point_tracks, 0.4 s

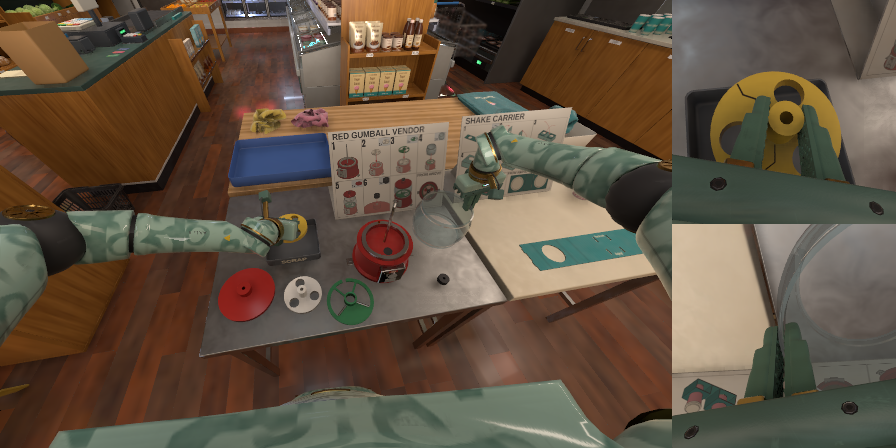R 406 -56 687, 17 61 78, -97 26 1, 4. L -144 -6 685, 14 -17 98, 98 13 -12, 24. Base. Camera 634, 0 -64 -77
0: (480.6, 174.4, 0.594)
1: (471.3, 203.8, 0.687)
2: (463.7, 205.7, 0.687)
10: (271.6, 228.6, 0.568)
11: (294.9, 222.1, 0.683)
12: (281.2, 220.2, 0.688)
base: (0.000, 0.000, 0.000)

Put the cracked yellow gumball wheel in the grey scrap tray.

0: (481.0, 174.2, 0.593)
1: (470.8, 203.8, 0.686)
2: (464.4, 205.5, 0.686)
10: (275.1, 240.5, 0.604)
11: (293.1, 231.9, 0.720)
12: (287.2, 231.1, 0.723)
